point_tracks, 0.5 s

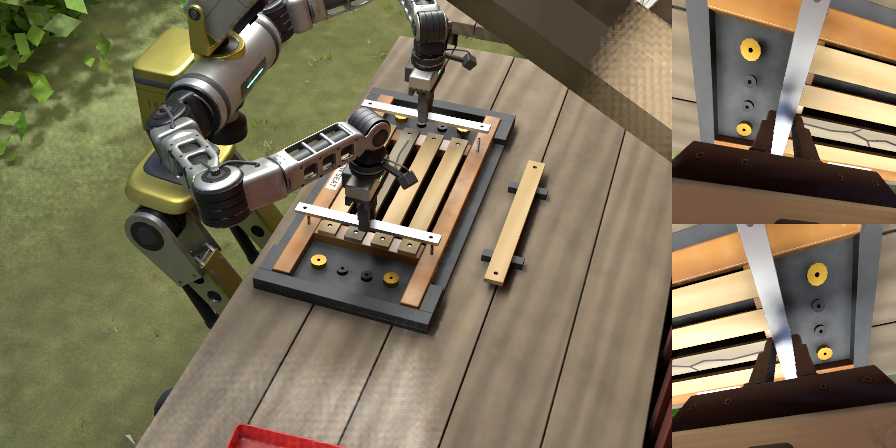R 58 -8 1802, 1 75 66, -35 62 -70, 23. L 191 -238 2061, 1 75 66, -36 62 -70, 23. Base. Camera 2130, -1 -75 -66
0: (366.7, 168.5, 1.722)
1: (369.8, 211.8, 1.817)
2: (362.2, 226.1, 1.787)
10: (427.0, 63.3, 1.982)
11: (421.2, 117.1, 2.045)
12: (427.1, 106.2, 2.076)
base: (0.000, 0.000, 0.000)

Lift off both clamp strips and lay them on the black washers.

0: (354.9, 206.3, 1.708)
1: (356.5, 252.1, 1.794)
2: (352.8, 259.1, 1.780)
10: (434.3, 65.7, 2.051)
11: (429.9, 114.8, 2.123)
12: (432.6, 109.8, 2.137)
